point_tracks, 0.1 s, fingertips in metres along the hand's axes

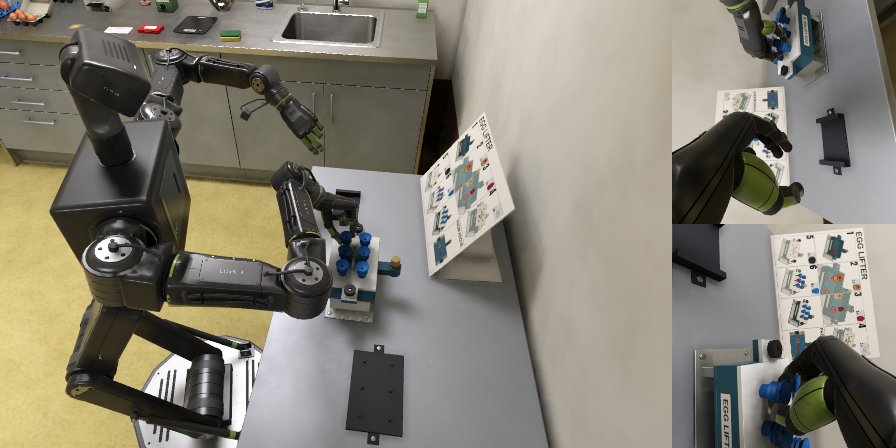R 26 29 1115, 29 90 33, 79 -42 45, 12, tips 15 27 124, 15 63 125, 7 45 63, -10 42 56, -22 41 51. L -65 -230 1285, 46 44 77, -47 -62 63, 39, tips 16 -20 124, 23 -73 125, 7 -74 125, -10 -40 66, -21 -39 59. Base. Camera 938, 1 -71 -70
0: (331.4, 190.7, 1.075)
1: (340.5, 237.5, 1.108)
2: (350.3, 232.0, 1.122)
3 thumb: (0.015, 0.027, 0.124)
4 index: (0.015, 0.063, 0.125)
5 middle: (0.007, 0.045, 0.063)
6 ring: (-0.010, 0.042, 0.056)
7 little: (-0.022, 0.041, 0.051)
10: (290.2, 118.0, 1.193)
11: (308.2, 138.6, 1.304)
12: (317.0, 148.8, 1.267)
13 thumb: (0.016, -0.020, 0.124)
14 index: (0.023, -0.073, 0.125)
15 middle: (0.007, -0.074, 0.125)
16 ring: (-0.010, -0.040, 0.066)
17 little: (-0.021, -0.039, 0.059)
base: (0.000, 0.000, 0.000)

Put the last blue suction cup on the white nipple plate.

0: (331.4, 190.7, 1.075)
1: (340.2, 237.6, 1.108)
2: (350.5, 231.9, 1.122)
3 thumb: (0.015, 0.025, 0.124)
4 index: (0.015, 0.065, 0.125)
6 ring: (-0.010, 0.042, 0.057)
7 little: (-0.021, 0.041, 0.052)
10: (290.2, 118.0, 1.192)
11: (308.2, 138.6, 1.303)
12: (317.0, 148.8, 1.267)
13 thumb: (0.016, -0.020, 0.125)
15 middle: (0.006, -0.073, 0.125)
